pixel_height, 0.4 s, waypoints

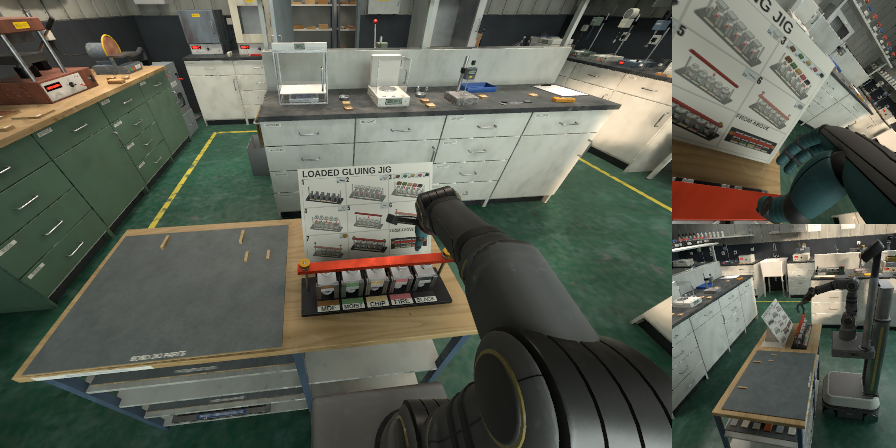R 215 455 446, 1 100 0, 43 0 90, 37, tips 12 14 104, 18 64 105, 3 64 106. Base. Camera 633, 0 67 75, 100 0 0

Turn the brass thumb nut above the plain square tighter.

R391237182500435501501t500500500i500500500m500500500 B500500500
